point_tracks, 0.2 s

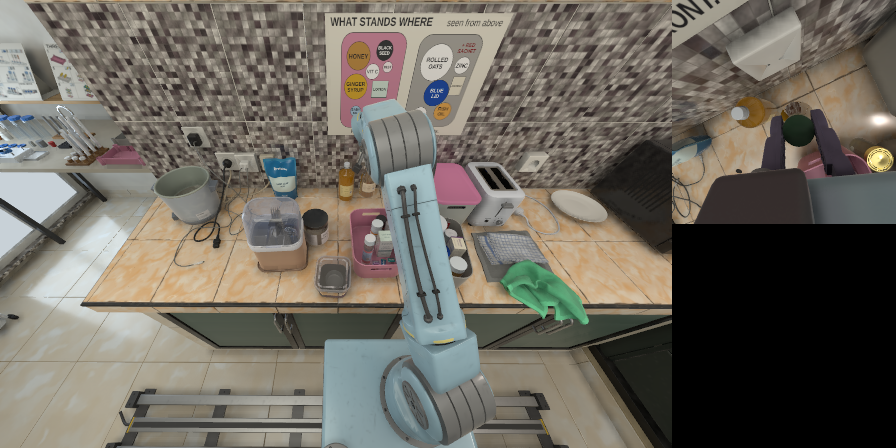R 121 -257 823, 15 11 98, 97 20 -17, 27. Base. Head 0 49. Camera 1557, 0 -66 -75
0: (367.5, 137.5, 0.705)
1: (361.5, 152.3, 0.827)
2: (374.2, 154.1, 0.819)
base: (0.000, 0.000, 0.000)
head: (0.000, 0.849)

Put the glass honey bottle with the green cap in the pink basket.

0: (367.5, 135.3, 0.657)
1: (365.0, 152.0, 0.777)
2: (370.7, 152.8, 0.774)
